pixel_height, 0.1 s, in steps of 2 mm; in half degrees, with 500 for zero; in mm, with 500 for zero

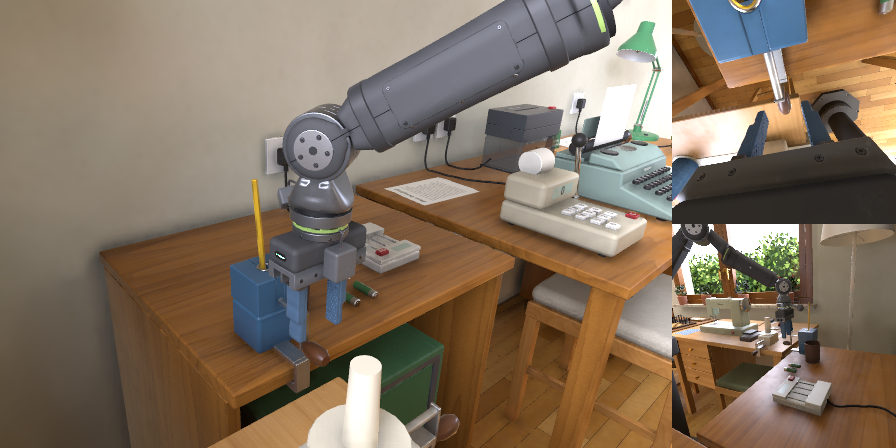R -10 343 522, -1 100 1, 72 0 69, 48. Camera 1169, 2 38 93, 100 -4 0

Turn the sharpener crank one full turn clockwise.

R314344396499504499500
